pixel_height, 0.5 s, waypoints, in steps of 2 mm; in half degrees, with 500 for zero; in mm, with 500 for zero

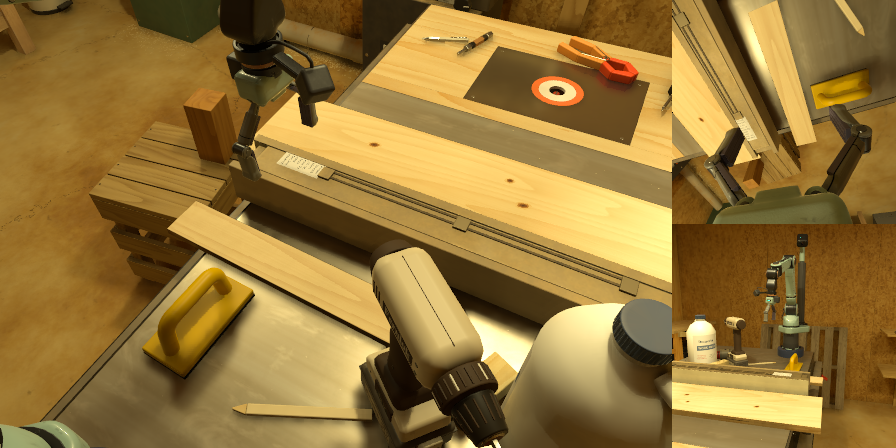R -72 373 433, 6 100 -1, -57 3 -82, 87. Camera 1517, -3 76 65, 100 4 0

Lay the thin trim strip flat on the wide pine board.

R223197494461496447499
